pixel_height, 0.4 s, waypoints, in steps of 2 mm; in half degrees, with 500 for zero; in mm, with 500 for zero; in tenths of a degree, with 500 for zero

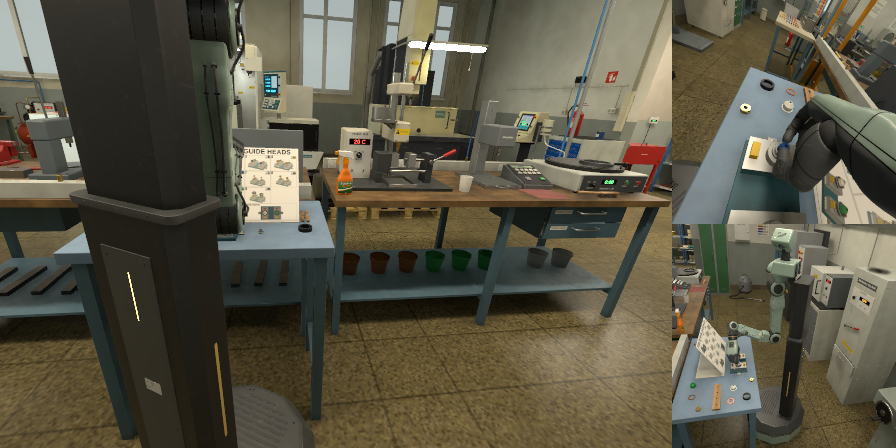R -470 384 1010, -3 98 -20, -99 0 14, 2, tips 22 41 128, 24 72 130, 8 53 82, -13 49 72. Base. Camera 1320, 2 37 93, 100 -5 0

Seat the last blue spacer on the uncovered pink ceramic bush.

R191213468506490499499t500502500i500498499m500500500r500500500 B501500500
